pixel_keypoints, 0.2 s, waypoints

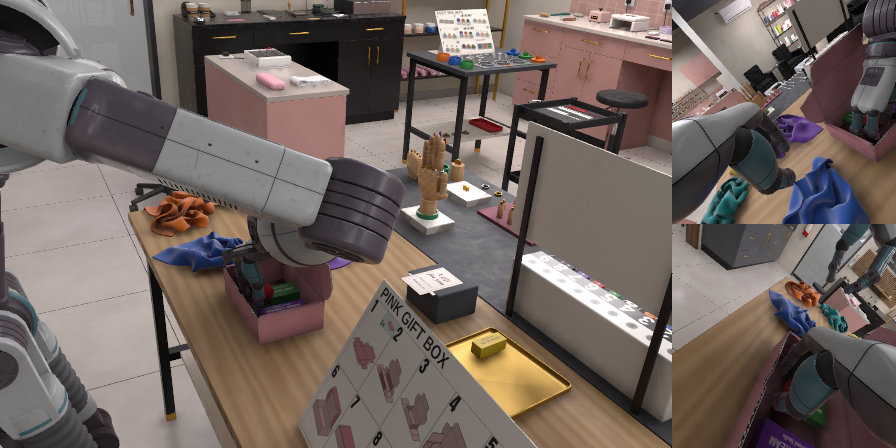R -183 157 1406, 5 88 47, -45 -40 79, 33, tips 22 32 153, 29 85 155, 6 86 154. L -290 -75 1526, 17 87 47, -97 23 -7, 31, tips 21 -32 153, 30 -83 154, 6 -83 154. Base. Camera 794, 3 -90 -44

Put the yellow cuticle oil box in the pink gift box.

R412534500423614497413592503t500494501i500505500m500504500 L368385500370457500392449500t500500499i500500500m500501500 B500500500
